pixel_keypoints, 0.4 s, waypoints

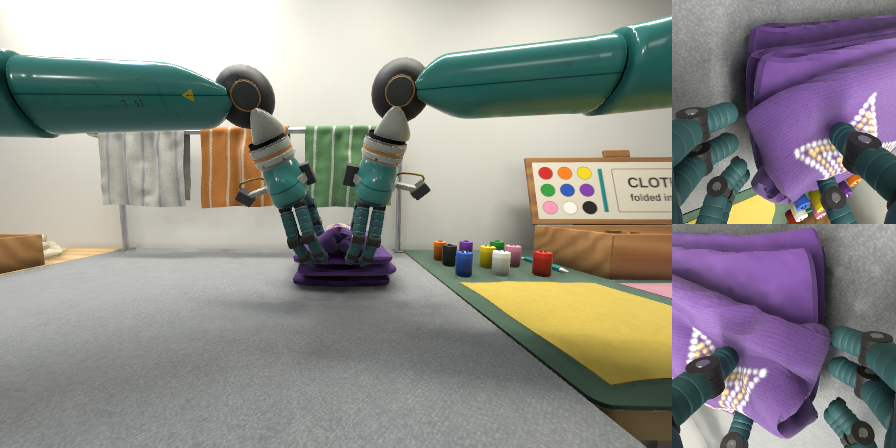R 35 33 418, -20 85 49, -1 50 -87, 62, tips 0 -40 146, 12 39 146, -12 39 147. L -33 30 416, 35 81 47, 1 -51 86, 61, tips 0 40 146, 12 -39 147, -12 -39 146. Base. Head 0 5. Camera 929, 0 -100 -9

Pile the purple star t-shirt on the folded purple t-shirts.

R538430501518510490521545513t500506500i500494500m500494500 L449432501482508490478543513t500494500i500506500m500506500 B500500500 E500500
